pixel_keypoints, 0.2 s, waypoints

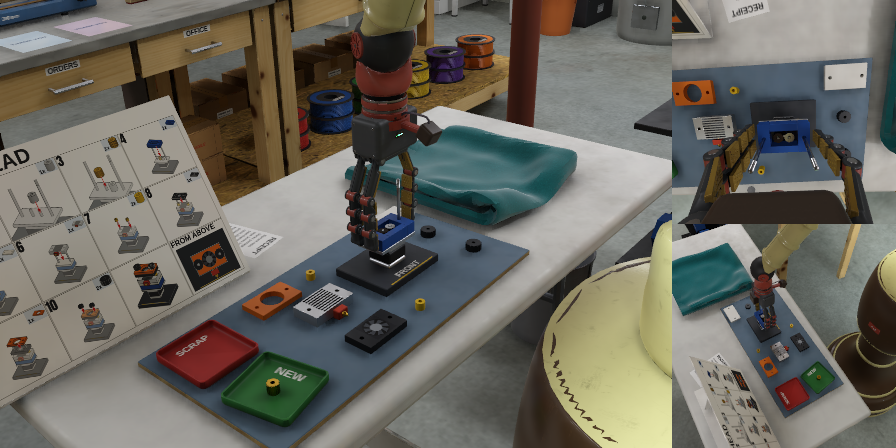R 76 0 1145, 5 88 47, 67 -38 64, 90. Camera 631, -6 -88 -47

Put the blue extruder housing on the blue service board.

R548390500530517506568483495
